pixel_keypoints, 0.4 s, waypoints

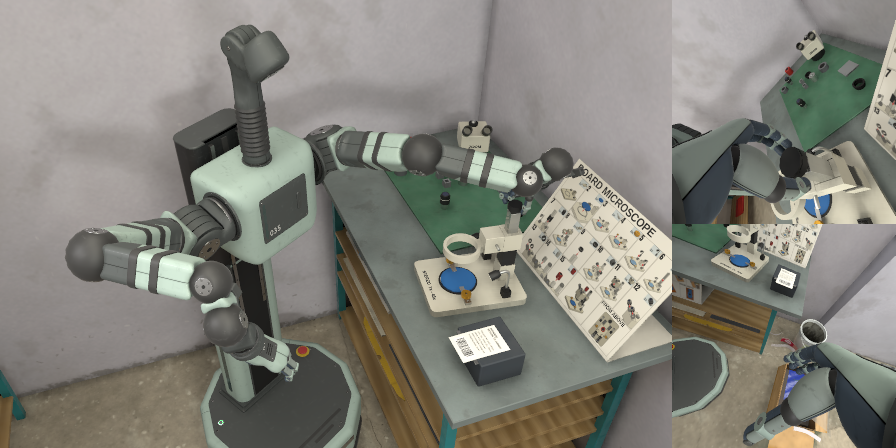R -135 256 1194, -29 45 84, 95 26 18, 81, tips 13 -10 103, 18 89 104, 3 90 105, -11 90 102. L 430 -47 1522, 3 77 64, 50 54 -67, 40, tips 13 -13 105, 20 -66 105, 5 -66 105, -8 -34 55. Base. Camera 1209, -4 -77 -64

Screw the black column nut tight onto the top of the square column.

R441673500402693500453711500t500500500i500500500m500500500r500500500 L685407500685478502670461498t500495500i500505500m500505500r500500500 B500500500
